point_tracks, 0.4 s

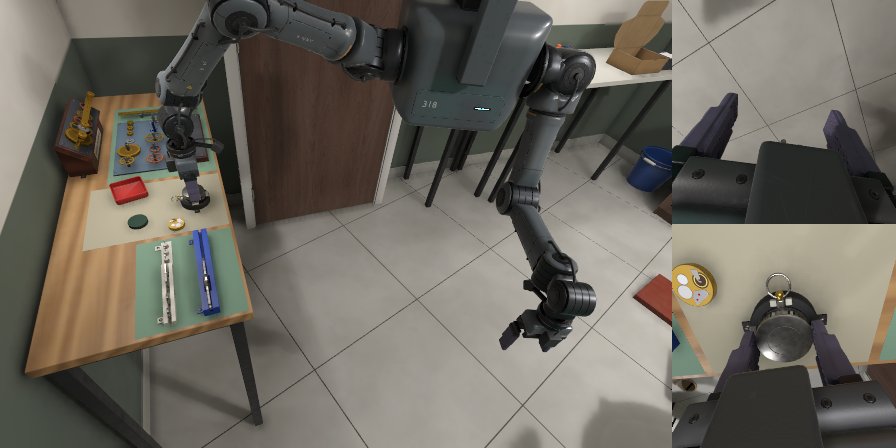R -403 -98 995, -9 70 71, -43 -67 61, 58. L 472 300 886, -9 70 71, -100 -7 -5, 94. Camera 1566, 9 -70 -71
0: (182.3, 152.0, 0.910)
1: (194.1, 196.7, 0.971)
2: (189.1, 179.9, 1.019)
10: (548.1, 318.5, 0.801)
11: (501.4, 341.7, 0.883)
12: (545.4, 344.1, 0.889)

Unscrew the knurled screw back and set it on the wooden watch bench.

0: (181.6, 149.6, 0.905)
1: (193.1, 193.6, 0.969)
2: (189.0, 178.9, 1.011)
